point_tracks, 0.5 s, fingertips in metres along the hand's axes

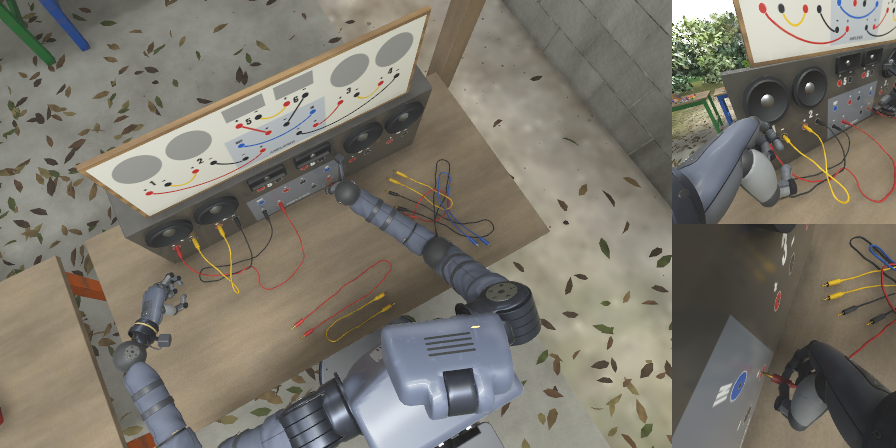R -14 -114 1395, -63 5 78, 75 -21 62, 0, tips 17 36 105, 19 56 107, 6 45 63, -11 43 56, -22 42 51. L -418 180 1148, 44 -15 89, 26 96 4, 12, tips 17 -28 106, 17 -66 108, 7 -44 74, -10 -40 66, -21 -39 60. Base. Camera 1355, 0 -29 -96
0: (354.5, 184.5, 1.302)
1: (328.5, 189.5, 1.389)
2: (333.0, 188.6, 1.402)
3 thumb: (0.017, 0.036, 0.105)
4 index: (0.019, 0.056, 0.107)
5 middle: (0.006, 0.045, 0.063)
6 ring: (-0.011, 0.043, 0.056)
7 little: (-0.022, 0.042, 0.051)
10: (147.1, 302.2, 1.042)
11: (185.1, 293.8, 1.149)
12: (182.0, 282.8, 1.148)
13 thumb: (0.017, -0.028, 0.106)
14 index: (0.017, -0.066, 0.108)
15 middle: (0.007, -0.044, 0.074)
16 ring: (-0.010, -0.040, 0.066)
17 little: (-0.021, -0.039, 0.060)
base: (0.000, 0.000, 0.000)

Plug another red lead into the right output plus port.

0: (354.0, 183.4, 1.303)
1: (327.6, 186.5, 1.389)
2: (332.2, 185.6, 1.401)
3 thumb: (0.021, 0.060, 0.089)
4 index: (0.023, 0.034, 0.091)
5 middle: (0.006, 0.044, 0.063)
6 ring: (-0.011, 0.043, 0.055)
7 little: (-0.021, 0.041, 0.052)
10: (147.2, 302.2, 1.042)
11: (185.2, 293.8, 1.149)
12: (182.0, 282.8, 1.148)
13 thumb: (0.017, -0.028, 0.107)
17 little: (-0.021, -0.039, 0.059)
